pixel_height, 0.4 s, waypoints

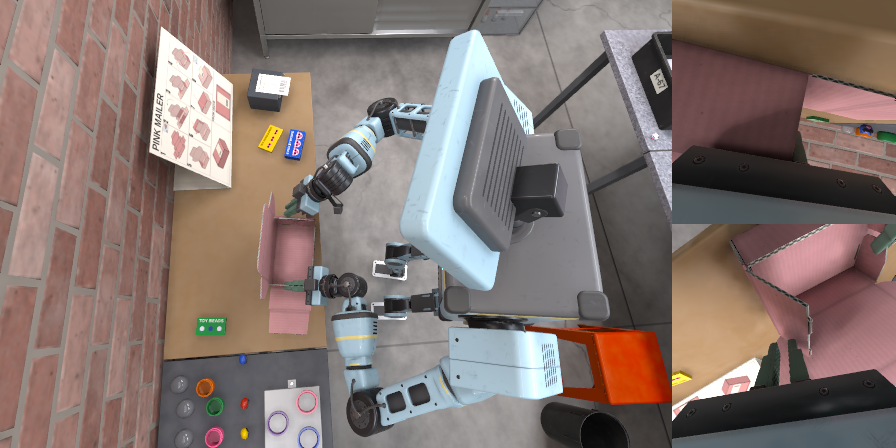R -87 969 331, -63 75 -18, -7 -29 -95, 13. L -84 1048 113, -88 47 5, -5 1 -100, 2. Base. Camera 1092, 5 96 29, 100 -6 0

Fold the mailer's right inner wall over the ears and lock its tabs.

R288217100532500498539 L289285043500501499498 B500500500
